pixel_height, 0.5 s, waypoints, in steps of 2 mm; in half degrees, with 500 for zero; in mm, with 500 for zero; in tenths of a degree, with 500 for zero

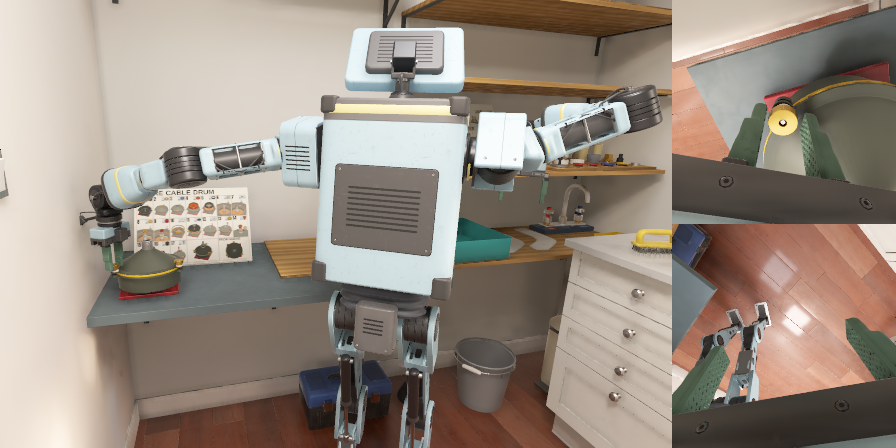R 598 242 1314, 0 100 0, 95 0 -31, 110. L -655 450 1185, 0 100 -1, 19 1 98, 33. Base. Camera 1359, 1 25 97, 100 -3 0

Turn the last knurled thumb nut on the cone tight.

R520197559 L113263454500379501500 B500500500
